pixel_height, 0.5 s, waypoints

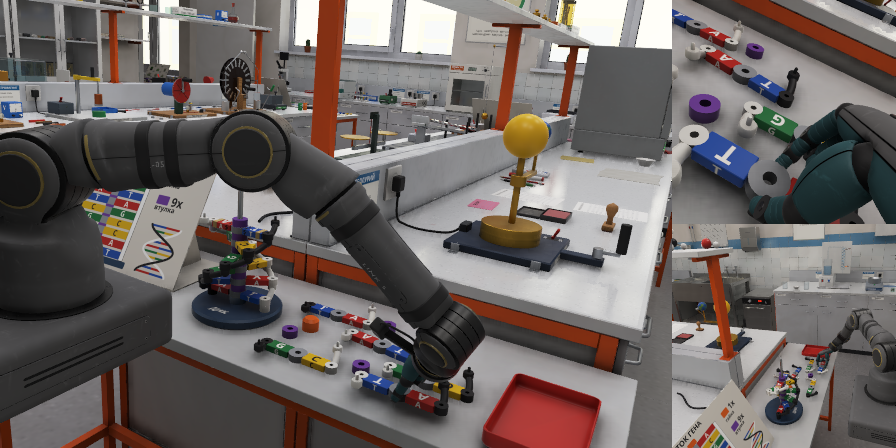R 133 462 759, -36 90 23, 51 -2 86, 16, tips 14 20 105, 12 59 105, 5 38 55. Base. Camera 487, 2 27 96, 100 -7 0

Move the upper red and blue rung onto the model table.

R401396015500500500503t500497500i500503500m500499499 B500500500
